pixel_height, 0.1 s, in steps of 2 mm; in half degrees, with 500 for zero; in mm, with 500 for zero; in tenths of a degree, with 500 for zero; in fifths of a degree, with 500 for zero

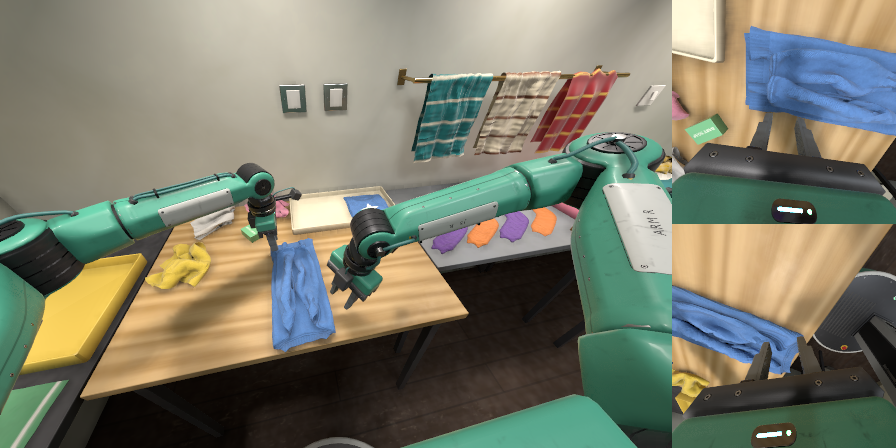R 14 467 309, -25 97 2, 68 19 -71, 38. L -186 462 492, 3 100 4, 24 4 -97, 33. Base. Head -12 38. Camera 1341, 0 62 78, 100 0 0

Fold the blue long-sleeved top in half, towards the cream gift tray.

R343296436498511498503 L270249439501502498500 B500500500
